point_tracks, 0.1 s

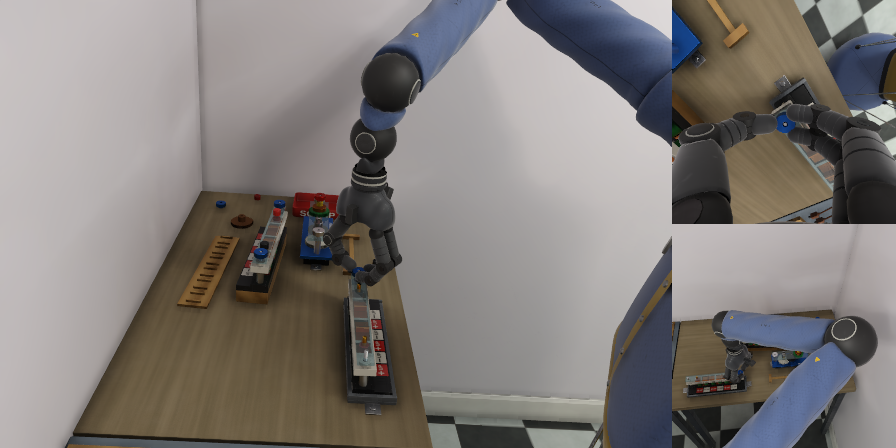R 42 93 1012, -8 89 45, 79 33 -52, 11, tips 0 -20 158, 15 12 160, -15 16 161. Base. Camera 611, 8 -89 -45
0: (363.7, 215.0, 0.958)
1: (350.7, 269.8, 1.020)
2: (364.1, 276.0, 1.004)
3: (0.000, -0.020, 0.158)
4: (0.015, 0.012, 0.160)
5: (-0.015, 0.016, 0.161)
base: (0.000, 0.000, 0.000)

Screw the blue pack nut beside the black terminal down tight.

0: (363.8, 215.3, 0.958)
1: (354.8, 270.5, 1.019)
2: (360.2, 275.8, 1.004)
3: (0.000, -0.010, 0.153)
4: (0.015, 0.004, 0.155)
5: (-0.015, 0.004, 0.155)
